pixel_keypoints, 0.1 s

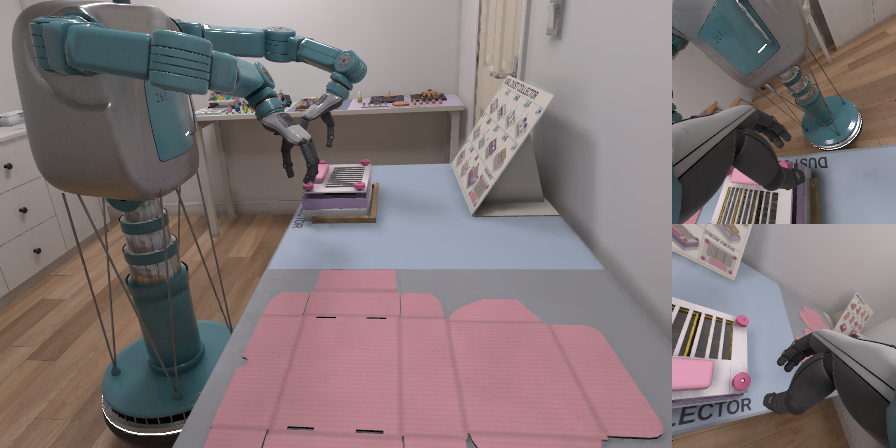R -81 -110 1031, 6 92 39, 71 23 -67, 46, tips 15 16 124, 24 78 125, 7 78 125. L -48 -220 1285, 7 92 39, 91 -22 36, 47, tips 15 -16 125, 24 -78 126, 6 -78 125. Base. Camera 418, -6 -92 -39

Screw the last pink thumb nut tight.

R449339459442421460468427461t500498500i500501500m500501500 L477304526491365529469372520t500502500i500499500m500499500 B500500500
